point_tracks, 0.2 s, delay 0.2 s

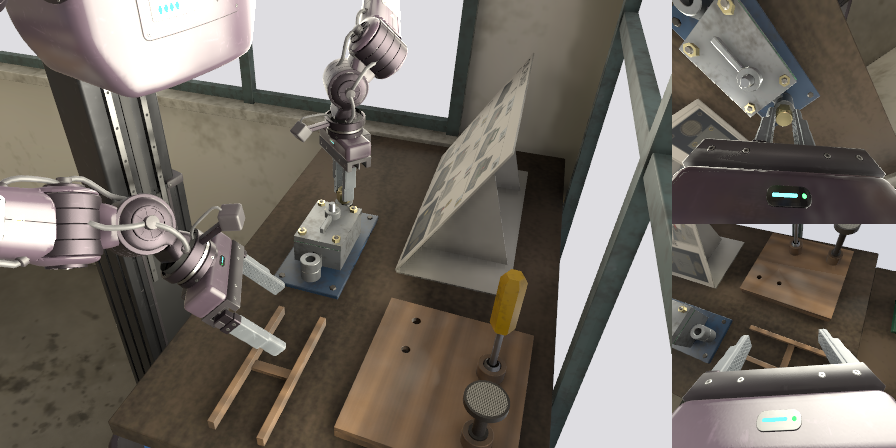R -81 117 724, 68 55 48, 9 60 -80, 98. L 15 -63 1034, 0 81 59, -45 -53 72, 23. Base. Camera 1463, 0 -80 -60
0: (199.3, 265.3, 0.666)
1: (272.8, 281.7, 0.771)
2: (272.6, 347.6, 0.677)
10: (343.6, 130.9, 0.962)
11: (337.6, 183.6, 1.049)
12: (348.3, 194.8, 1.018)
base: (0.000, 0.000, 0.000)

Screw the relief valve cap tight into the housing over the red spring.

0: (199.6, 265.4, 0.666)
1: (273.1, 281.7, 0.771)
2: (272.9, 347.6, 0.677)
10: (344.1, 130.8, 0.961)
11: (336.2, 181.1, 1.054)
12: (350.6, 196.6, 1.013)
